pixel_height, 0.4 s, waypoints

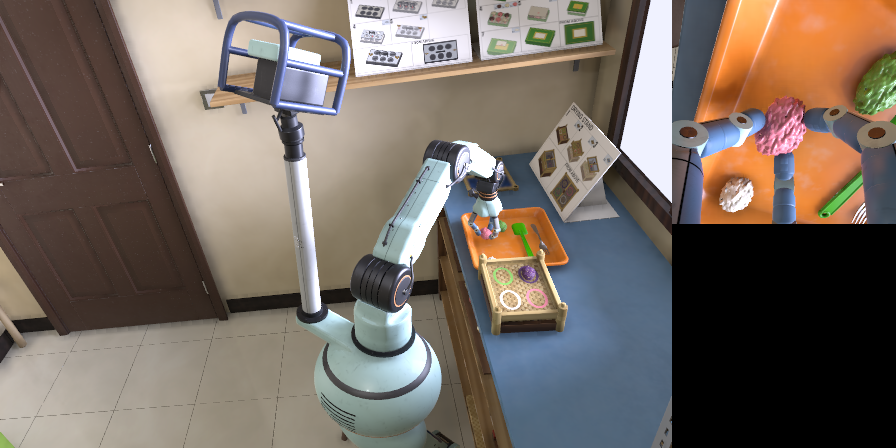R 374 1139 1438, 1 100 1, 99 -1 -10, 36, tips 0 -26 147, 23 14 146, -23 13 147. Base. Camera 1181, -8 58 81, 99 14 0

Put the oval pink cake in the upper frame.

R488215122501500501485t500503499i497498499m503498499 B500500500
